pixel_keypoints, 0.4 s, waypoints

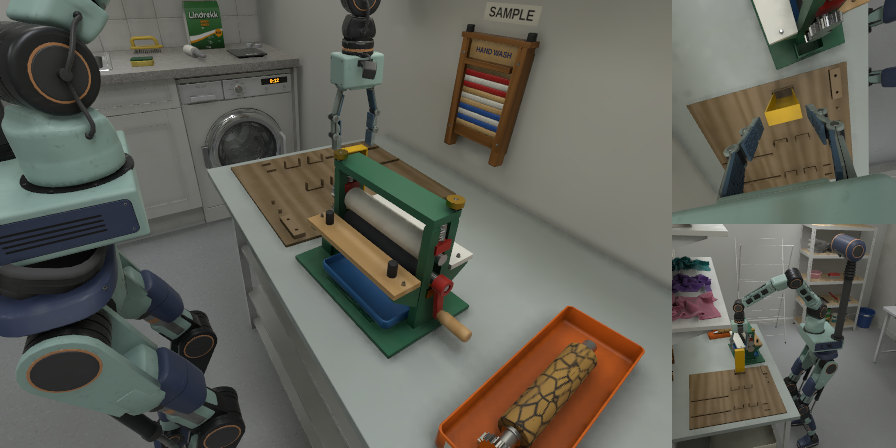R 40 -193 844, -2 83 56, -87 26 -41, 76. Base. Camera 519, 1 -83 -56

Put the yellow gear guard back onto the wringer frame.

R519307514533380513498391513 B500500500
